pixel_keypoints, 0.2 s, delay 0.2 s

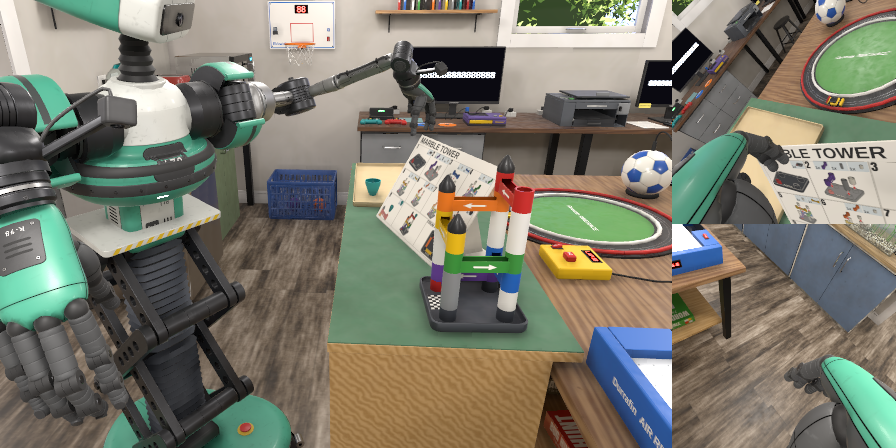R -206 109 426, 16 75 64, 35 57 -74, 96, tips 15 -12 123, 21 106 124, 4 106 125, -13 107 122, -28 104 102. L 242 -271 1326, 0 92 38, -60 31 -74, 78, tips 15 0 124, 24 -93 126, 6 -93 126, -10 -40 66, -22 -39 59. Base. Camera 1338, 0 -92 -38

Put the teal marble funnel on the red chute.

R199539501 L568293582561358575570349583t500500500i500499500m500500500r500500500l500500500 B500500500
